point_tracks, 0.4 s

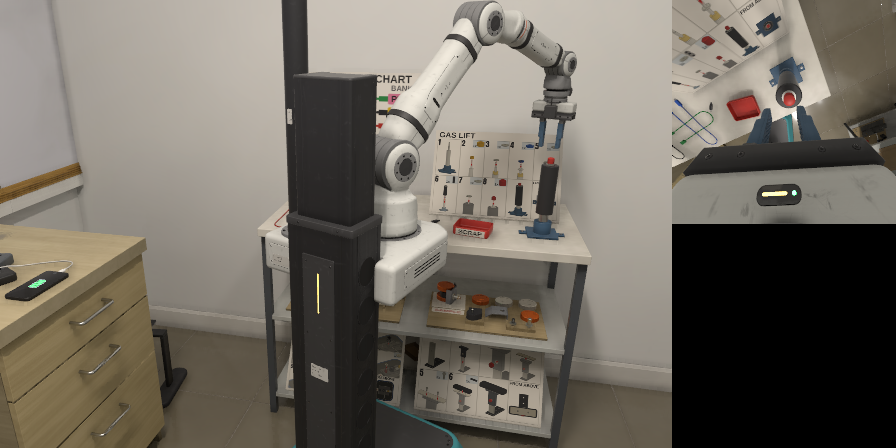R 625 -236 1593, 0 94 34, 81 20 -56, 36. Base. Camera 606, 0 -94 -34
0: (554.1, 100.7, 1.552)
1: (538.8, 141.3, 1.608)
2: (558.3, 143.5, 1.577)
base: (0.000, 0.000, 0.000)

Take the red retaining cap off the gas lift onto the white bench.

0: (555.9, 106.8, 1.558)
1: (540.6, 147.0, 1.614)
2: (560.1, 149.3, 1.583)
